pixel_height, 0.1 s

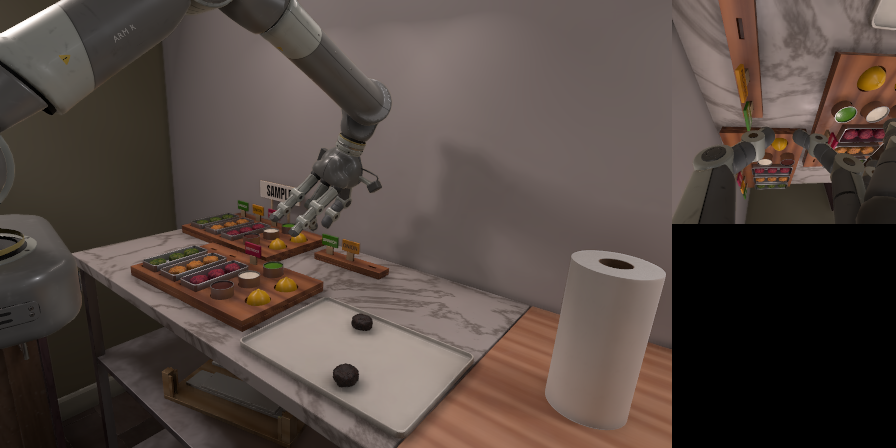R -26 272 952, -32 94 16, -61 -7 -79, 23, tips 0 -25 176, 30 124 157, 0 22 178, -30 123 159. Base. Camera 392, 1 28 96, 100 -3 0

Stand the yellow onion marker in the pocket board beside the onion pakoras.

R341221113502502499501t500500500i500500500m500500500r500502498 B500500500
